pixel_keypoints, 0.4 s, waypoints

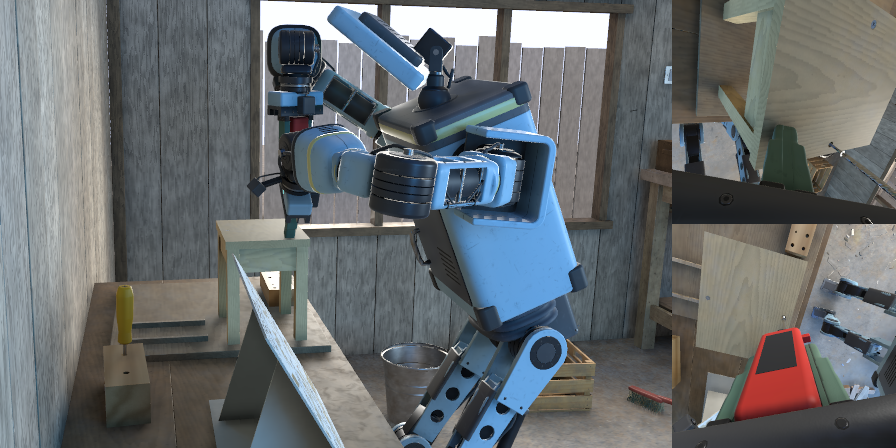R -85 -154 1710, -2 97 22, 75 -13 65, 42. L -93 15 1658, -15 73 66, -17 -68 71, 0. Base. Camera 1405, 2 -98 -21

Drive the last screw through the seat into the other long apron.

R458313502448400504467398499 L459447501452509502454522499 B500500500
